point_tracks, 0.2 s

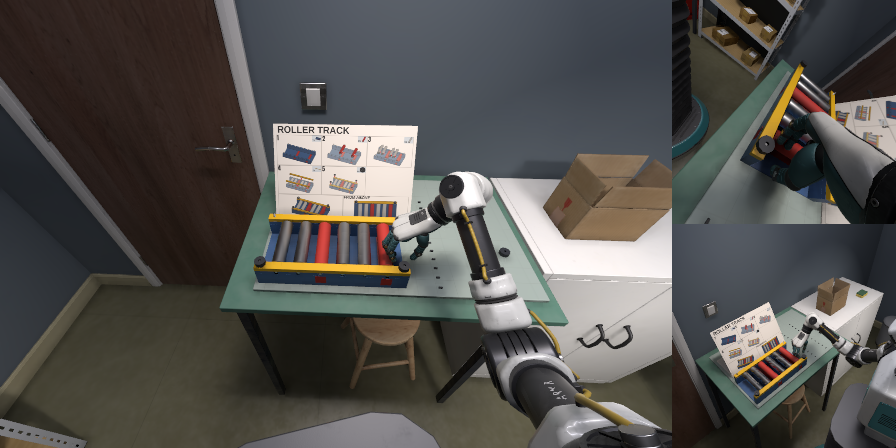R 170 79 709, 0 71 70, -100 -3 3, 32, tips 15 23 124, 24 71 125, 6 70 125, -10 40 66, -21 39 60. Base. Camera 653, 0 -71 -71
0: (411.9, 220.1, 0.625)
1: (413.2, 254.9, 0.708)
2: (392.2, 254.1, 0.710)
3: (0.015, 0.023, 0.124)
4: (0.024, 0.071, 0.125)
5: (0.006, 0.070, 0.125)
6: (-0.010, 0.040, 0.066)
7: (-0.021, 0.039, 0.060)
base: (0.000, 0.000, 0.000)

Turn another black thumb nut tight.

0: (406.1, 226.8, 0.609)
1: (408.1, 261.3, 0.693)
2: (387.0, 260.6, 0.694)
4: (0.023, 0.069, 0.125)
5: (0.006, 0.070, 0.126)
7: (-0.022, 0.039, 0.059)
